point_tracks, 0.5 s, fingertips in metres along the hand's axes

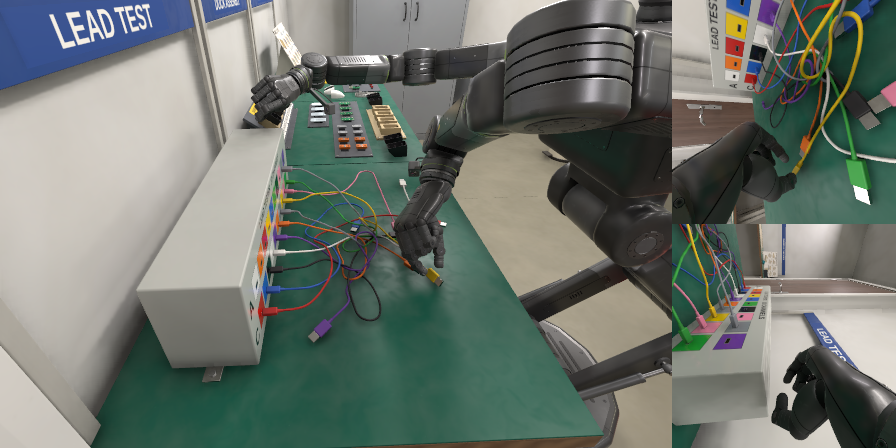R -190 -242 819, -78 62 4, 12 21 -97, 6, tips 17 31 106, 18 62 108, 6 43 74, -10 40 66, -21 39 59. L 161 69 604, 33 94 3, 90 -32 31, 8, tips 15 -30 124, 15 -63 126, 6 -44 74, -10 -40 66, -21 -39 59. Base. Camera 431, -2 -83 -56
0: (293.5, 86.8, 0.815)
1: (254.3, 120.0, 0.832)
2: (253.0, 119.0, 0.806)
3 thumb: (0.017, 0.031, 0.106)
4 index: (0.018, 0.062, 0.108)
5 middle: (0.006, 0.043, 0.074)
6 ring: (-0.010, 0.040, 0.066)
7 little: (-0.021, 0.039, 0.059)
10: (406.2, 197.4, 0.600)
11: (435.2, 260.4, 0.608)
12: (422.1, 266.2, 0.599)
13 thumb: (0.015, -0.030, 0.124)
14 index: (0.015, -0.063, 0.126)
15 middle: (0.006, -0.044, 0.074)
16 ring: (-0.010, -0.040, 0.066)
17 little: (-0.021, -0.039, 0.059)
base: (0.000, 0.000, 0.000)

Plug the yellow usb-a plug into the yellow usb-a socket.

0: (293.5, 86.9, 0.815)
1: (254.2, 120.1, 0.832)
2: (253.0, 119.2, 0.807)
3 thumb: (0.017, 0.031, 0.107)
5 middle: (0.006, 0.043, 0.073)
10: (404.3, 200.2, 0.602)
11: (430.6, 264.5, 0.608)
12: (417.4, 269.6, 0.599)
13 thumb: (0.016, -0.030, 0.125)
17 little: (-0.021, -0.039, 0.060)
